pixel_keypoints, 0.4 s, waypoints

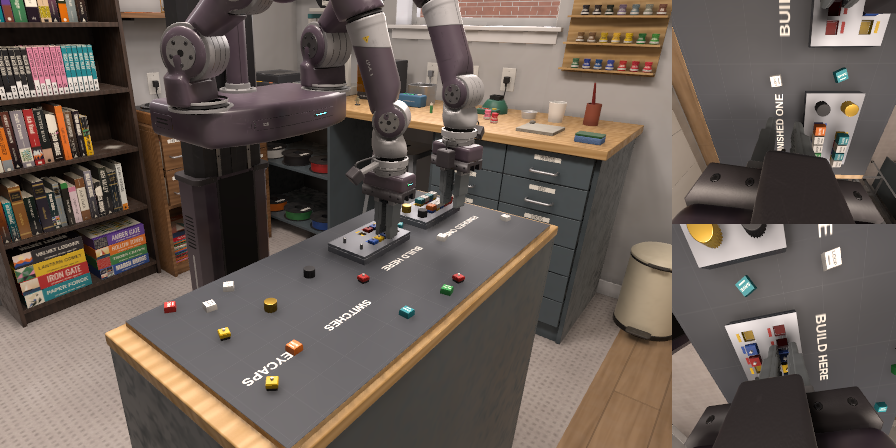R 103 12 972, 0 92 40, 75 26 -61, 14. L 250 -53 1028, 0 92 39, -62 -31 72, 24. Base. Camera 1283, 1 -92 -40

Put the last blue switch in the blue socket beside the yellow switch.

R552423500540503503558511497 L620380500 B500500500
